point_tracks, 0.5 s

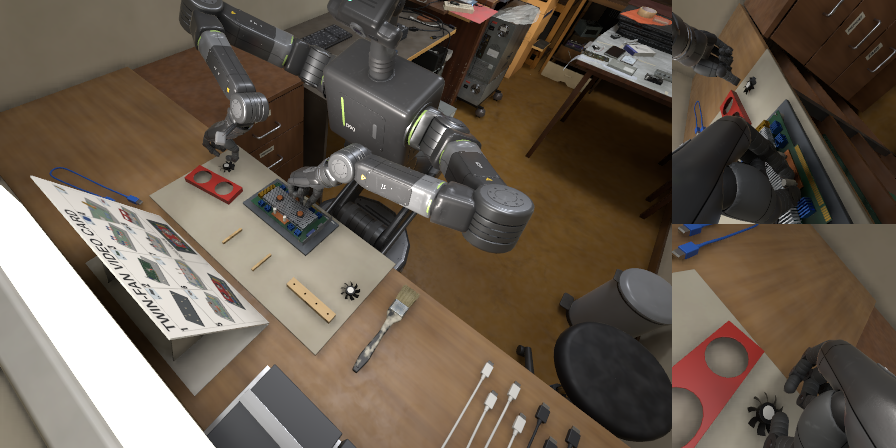R -323 -189 951, -8 59 81, -92 -36 17, 11, tips 18 29 106, 18 66 108, 6 44 74, -10 40 66, -22 39 60. L -83 -60 877, -22 69 69, 75 57 -33, 0, tips 15 -36 125, 16 -57 126, 6 -44 67, -10 -41 59, -22 -40 54. Base. Camera 1531, 9 -58 -81
0: (214.2, 123.0, 0.854)
1: (227.9, 159.2, 0.948)
2: (218.6, 155.7, 0.953)
3: (0.018, 0.029, 0.106)
4: (0.018, 0.066, 0.108)
5: (0.006, 0.044, 0.074)
6: (-0.010, 0.040, 0.066)
7: (-0.022, 0.039, 0.060)
10: (311.5, 163.6, 0.795)
11: (306.7, 202.4, 0.874)
12: (301.3, 198.3, 0.881)
13: (0.015, -0.036, 0.125)
14: (0.016, -0.057, 0.126)
15: (0.006, -0.044, 0.067)
16: (-0.010, -0.041, 0.059)
17: (-0.022, -0.040, 0.054)
base: (0.000, 0.000, 0.000)

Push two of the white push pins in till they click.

0: (214.3, 122.8, 0.854)
1: (227.9, 159.1, 0.948)
2: (218.6, 155.6, 0.953)
3: (0.018, 0.028, 0.106)
7: (-0.021, 0.039, 0.060)
10: (311.8, 156.0, 0.776)
11: (307.6, 197.0, 0.854)
12: (300.6, 191.7, 0.862)
13: (0.015, -0.033, 0.125)
14: (0.016, -0.061, 0.126)
15: (0.006, -0.044, 0.072)
16: (-0.010, -0.040, 0.065)
17: (-0.021, -0.039, 0.058)
